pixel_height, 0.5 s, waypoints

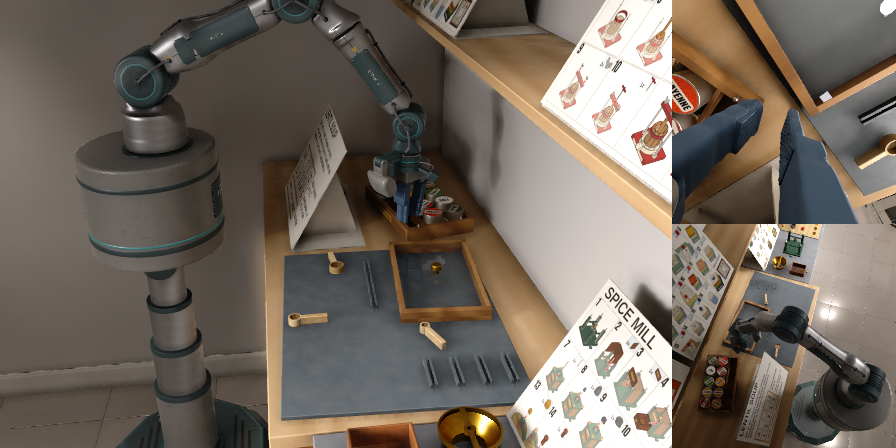R 143 751 1589, -4 100 5, -76 0 -65, 24. Base. Camera 847, -2 43 90, 100 4 0

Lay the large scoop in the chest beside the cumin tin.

R342233085507546505500 B500500500
